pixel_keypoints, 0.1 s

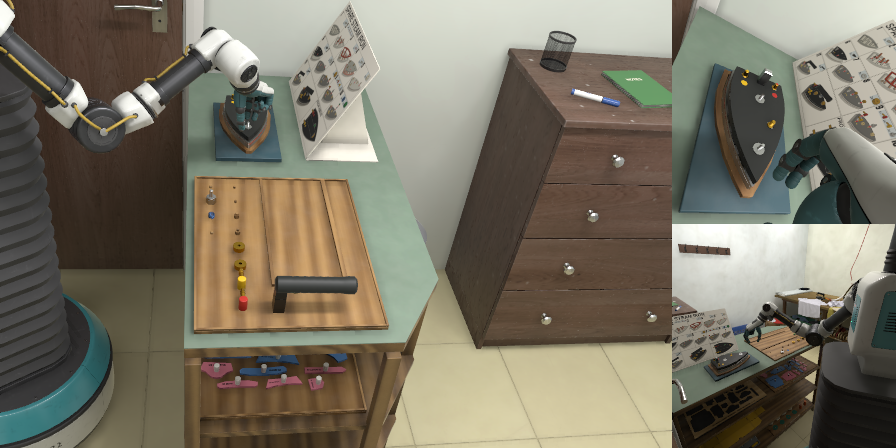R -212 -247 1663, -12 78 62, 28 -57 77, 39, tips 15 20 124, 24 73 125, 6 74 125, -10 40 65, -21 40 59. Base. Camera 979, 13 -78 -61

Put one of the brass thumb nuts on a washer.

R413294472407372474413356472t500504499i500498500m500497499r500500501l500500500 B500500500
